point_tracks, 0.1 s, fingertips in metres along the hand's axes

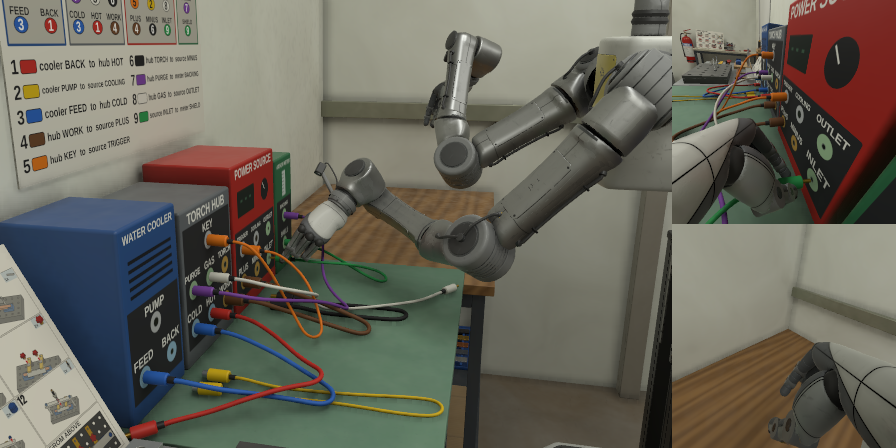R 263 -286 1832, -41 90 13, -21 -23 95, 18, tips 15 27 134, 16 75 136, 7 47 80, -11 43 71. L -105 67 1397, -62 70 37, 23 -29 93, 2, tips 17 -38 134, 17 -63 136, 7 -49 67, -11 -47 60. Base. Camera 507, 0 -96 -27
0: (447.9, 80.5, 1.817)
1: (431.7, 121.1, 1.815)
2: (427.0, 120.0, 1.850)
3 thumb: (0.015, 0.027, 0.134)
4 index: (0.016, 0.075, 0.136)
5 middle: (0.007, 0.047, 0.080)
6 ring: (-0.011, 0.043, 0.071)
10: (320.1, 214.7, 1.353)
11: (287.3, 252.7, 1.407)
12: (284.3, 256.1, 1.387)
13 thumb: (0.017, -0.038, 0.134)
14 index: (0.017, -0.063, 0.136)
15 middle: (0.007, -0.049, 0.067)
16 ring: (-0.011, -0.047, 0.060)
base: (0.000, 0.000, 0.000)

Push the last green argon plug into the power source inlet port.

0: (447.9, 80.4, 1.816)
1: (431.7, 121.1, 1.814)
2: (427.1, 119.9, 1.850)
4 index: (0.016, 0.076, 0.136)
10: (317.7, 214.6, 1.354)
11: (284.9, 252.7, 1.407)
12: (282.1, 255.8, 1.389)
13 thumb: (0.018, -0.058, 0.127)
14 index: (0.020, -0.043, 0.128)
